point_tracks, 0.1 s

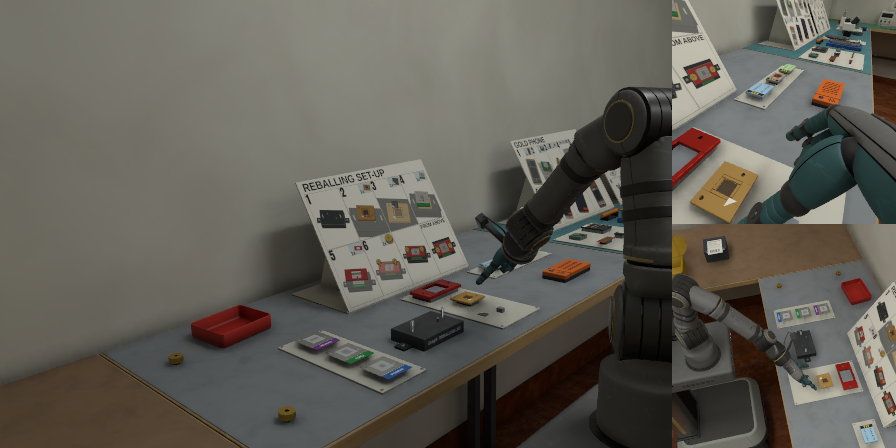R 321 102 1307, -43 67 61, 68 -20 70, 60, tips 13 -11 103, 13 88 104, 5 37 63. Base. Camera 487, -5 -97 -23
0: (528.2, 234.5, 1.234)
1: (481.9, 278.3, 1.279)
2: (502.1, 268.2, 1.336)
3: (0.013, -0.011, 0.103)
4: (0.013, 0.088, 0.104)
5: (0.005, 0.037, 0.063)
base: (0.000, 0.000, 0.000)

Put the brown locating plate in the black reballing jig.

0: (526.0, 237.1, 1.235)
1: (480.3, 281.4, 1.279)
2: (500.2, 271.3, 1.335)
3: (0.013, -0.010, 0.103)
4: (0.013, 0.089, 0.104)
